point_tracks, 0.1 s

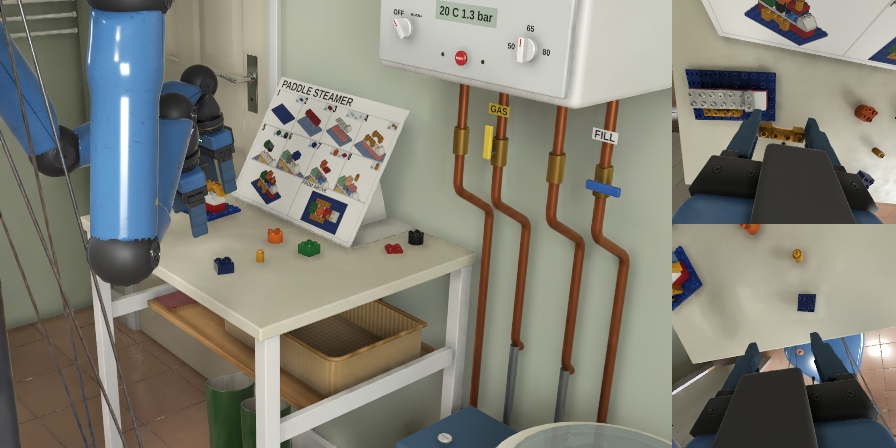R -268 -13 1628, 2 76 65, 53 54 -65, 72. L -247 -89 1897, 13 88 46, 64 28 -72, 62. Base. Camera 677, 2 -94 -35
0: (180.3, 163.5, 1.550)
1: (178.7, 202.8, 1.658)
2: (199.9, 229.9, 1.598)
10: (208.2, 129.5, 1.841)
11: (230.0, 186.3, 1.867)
12: (209.1, 176.9, 1.926)
base: (0.000, 0.000, 0.000)

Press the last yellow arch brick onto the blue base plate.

0: (180.3, 163.4, 1.551)
1: (178.7, 202.7, 1.659)
2: (199.9, 229.8, 1.598)
10: (203.0, 118.7, 1.889)
11: (223.5, 173.3, 1.921)
12: (203.8, 165.8, 1.970)
